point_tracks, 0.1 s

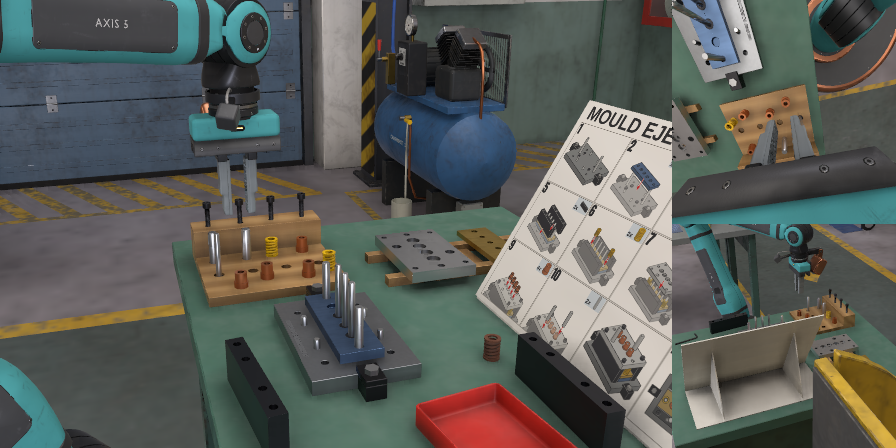R -130 -27 960, 1 95 32, -96 11 -27, 19. Camera 431, -1 -94 -34
0: (232.7, 113.5, 0.921)
1: (252.6, 201.2, 0.965)
2: (223.3, 204.1, 0.955)

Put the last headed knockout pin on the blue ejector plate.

0: (213.1, 120.5, 0.956)
1: (232.5, 204.7, 1.001)
2: (204.0, 207.3, 0.991)
